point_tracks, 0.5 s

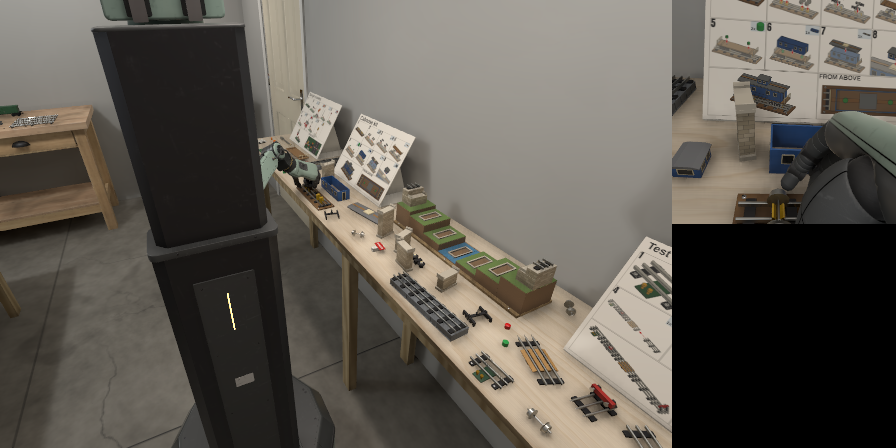R -124 -175 1635, -4 50 87, 99 -8 9, 33, tips 20 20 149, 20 92 150, 8 52 89, -13 48 79. Base. Camera 692, -1 -87 -50
0: (305.5, 165.0, 1.531)
1: (300.2, 183.0, 1.633)
2: (312.5, 182.1, 1.638)
3: (0.020, 0.020, 0.149)
4: (0.020, 0.092, 0.150)
5: (0.008, 0.052, 0.089)
6: (-0.013, 0.048, 0.079)
base: (0.000, 0.000, 0.000)

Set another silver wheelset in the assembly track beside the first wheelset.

0: (305.4, 158.9, 1.490)
1: (300.0, 177.7, 1.592)
2: (312.6, 176.8, 1.597)
3: (0.020, 0.019, 0.149)
